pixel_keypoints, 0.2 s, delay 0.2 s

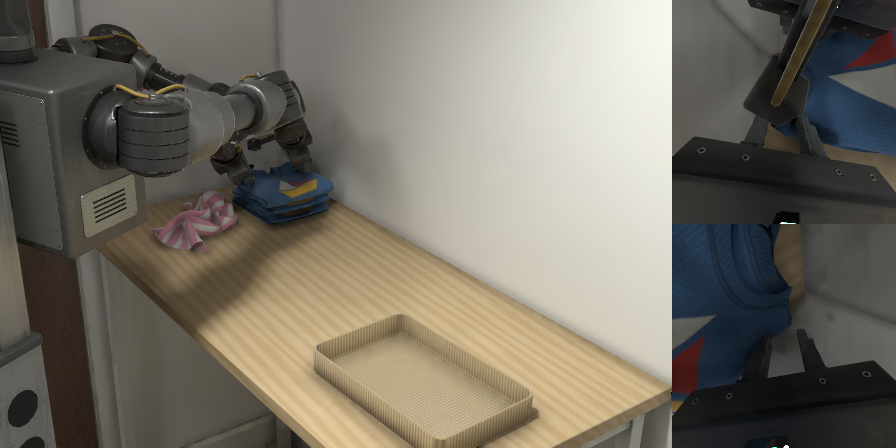R -94 -151 2261, 6 36 93, -45 -82 34, 37. L -208 -121 2195, 21 26 94, 44 83 -33, 36. Base. Camera 867, 0 -91 -41

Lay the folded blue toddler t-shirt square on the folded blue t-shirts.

R450366507460413507449383507 L389392506409430507400399506 B500500500
